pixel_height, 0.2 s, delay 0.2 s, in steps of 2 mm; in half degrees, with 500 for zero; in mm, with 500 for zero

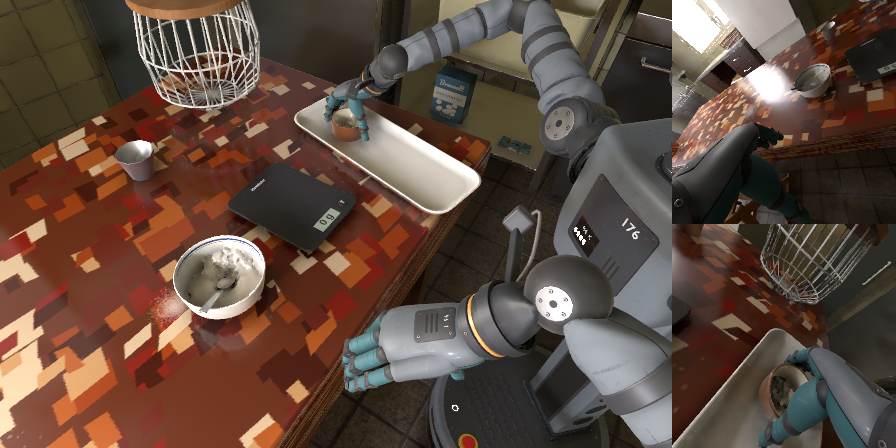R 25 652 883, 0 100 0, -73 0 68, 96, tips 15 -11 123, 21 104 124, 4 104 125, -12 105 122, -28 103 103. L 80 501 227, 0 100 0, 99 0 -16, 96, tips 15 12 123, 21 -106 124, 4 -106 125, -13 -107 122, -28 -104 102. Camera 1443, 0 75 66, 100 0 0

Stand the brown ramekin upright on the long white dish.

R346112414t500500500i500500500m500500500r500500500l500500501 L405363471
